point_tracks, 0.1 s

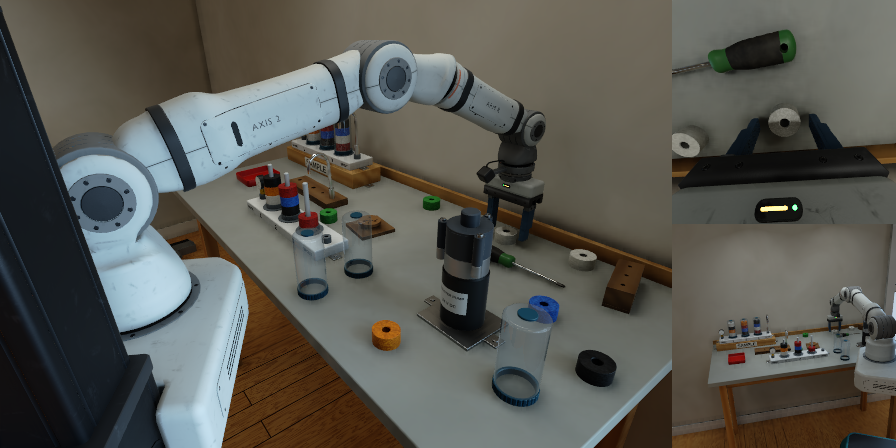R 379 10 923, 5 90 43, -55 -34 76, 70. Base. Camera 465, -6 -90 -44
0: (513.5, 176.0, 0.870)
1: (524.6, 234.8, 0.888)
2: (489.2, 220.7, 0.957)
base: (0.000, 0.000, 0.000)

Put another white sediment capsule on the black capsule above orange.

0: (512.4, 179.9, 0.874)
1: (523.5, 238.3, 0.891)
2: (488.3, 224.0, 0.960)
